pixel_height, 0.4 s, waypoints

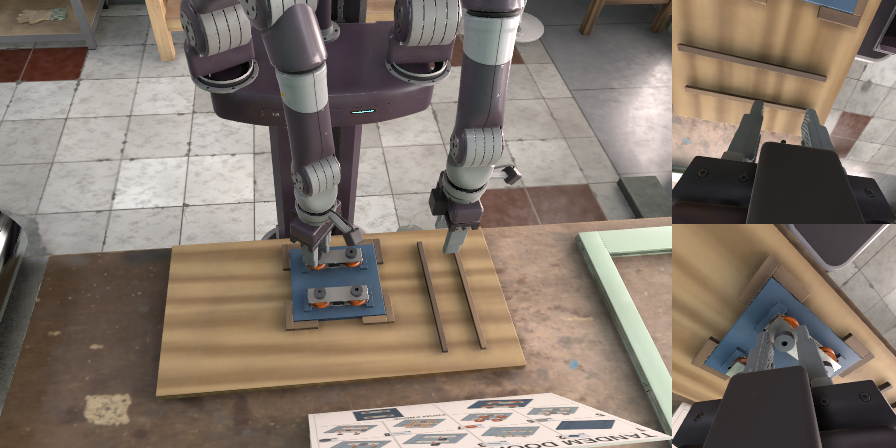R -14 835 584, 0 100 0, 53 0 85, 29. L 223 760 575, 0 100 0, -13 0 99, 45. Base. Camera 899, 2 79 62, 100 -3 0

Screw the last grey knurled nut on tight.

R315252063500416500506 L447234139 B500500500
